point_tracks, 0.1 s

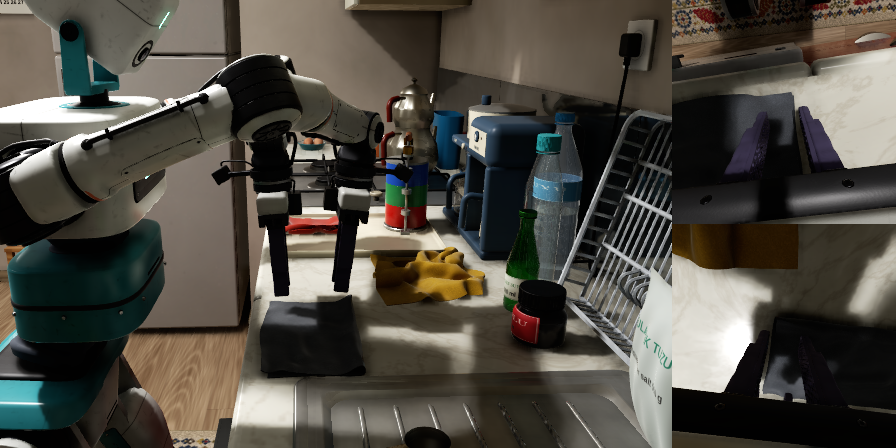R 8 96 1054, -12 96 24, 7 25 -97, 37. L -93 103 1053, 7 97 25, -5 -25 97, 37. Base. Camera 446, 0 -96 -29
0: (348.5, 211.3, 1.025)
1: (338.3, 273.6, 1.081)
2: (340.9, 284.7, 1.027)
10: (274.6, 215.2, 1.023)
11: (281.6, 277.5, 1.081)
12: (280.3, 288.8, 1.026)
base: (0.000, 0.000, 0.000)

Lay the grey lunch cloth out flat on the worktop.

0: (348.3, 221.1, 1.031)
1: (338.5, 282.5, 1.087)
2: (340.9, 294.0, 1.033)
10: (275.1, 223.2, 1.026)
11: (282.0, 284.8, 1.084)
12: (281.1, 296.6, 1.029)
